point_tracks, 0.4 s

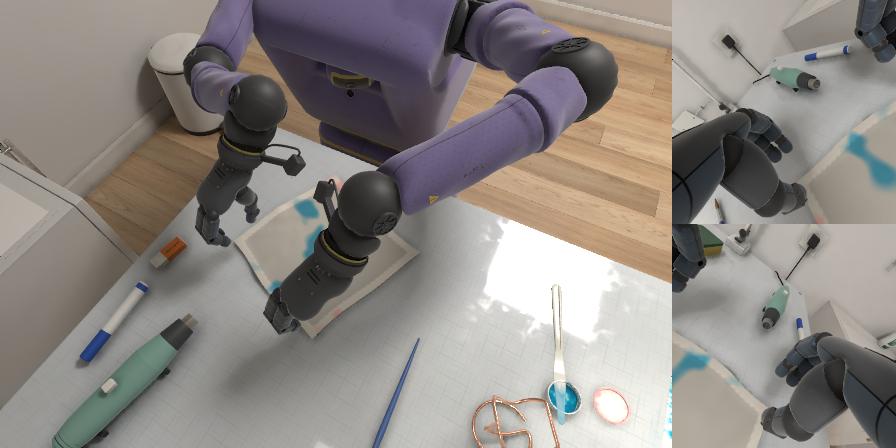R -157 3 646, 5 55 84, -77 55 -32, 37, tips 17 14 105, 26 67 107, 7 67 107. L -42 115 572, 4 53 84, 78 -55 31, 37, tips 17 -14 105, 26 -67 106, 7 -67 106. Camera 1366, -5 -54 -84
0: (212.2, 175.8, 0.546)
1: (250.3, 214.9, 0.655)
2: (219.4, 235.2, 0.637)
3: (0.017, 0.014, 0.105)
4: (0.026, 0.067, 0.107)
5: (0.007, 0.067, 0.107)
10: (293.8, 267.4, 0.470)
11: (321.0, 293.2, 0.581)
12: (288.0, 318.3, 0.563)
13: (0.017, -0.014, 0.105)
14: (0.026, -0.067, 0.106)
15: (0.007, -0.067, 0.106)

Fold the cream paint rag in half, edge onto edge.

0: (219.2, 188.2, 0.573)
1: (254.6, 223.8, 0.682)
2: (225.1, 243.5, 0.664)
10: (297.4, 282.3, 0.493)
11: (323.0, 304.2, 0.604)
12: (291.2, 328.9, 0.586)
14: (0.026, -0.068, 0.106)
15: (0.007, -0.068, 0.106)
